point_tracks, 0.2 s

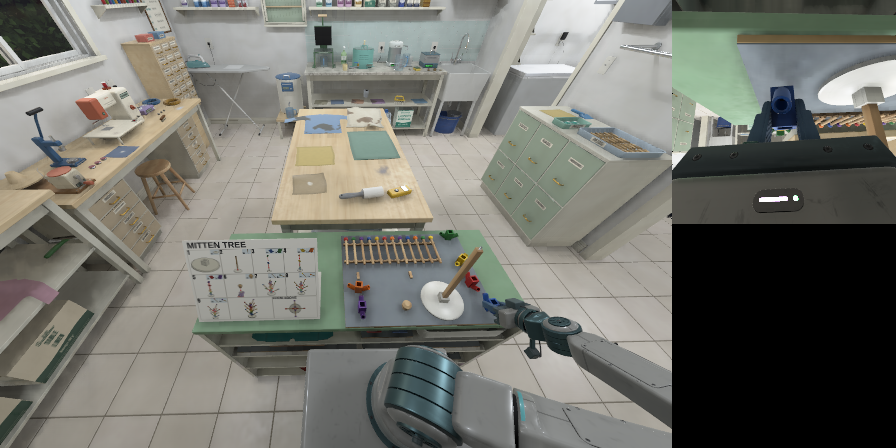R 528 272 762, -10 1 100, -99 11 -10, 26. Base. Camera 1604, 0 -69 -72
0: (522.8, 317.6, 0.643)
1: (496.2, 302.1, 0.765)
2: (483.8, 304.0, 0.760)
base: (0.000, 0.000, 0.000)

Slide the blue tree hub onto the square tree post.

0: (534.0, 305.4, 0.611)
1: (498.8, 295.1, 0.731)
2: (493.6, 296.7, 0.727)
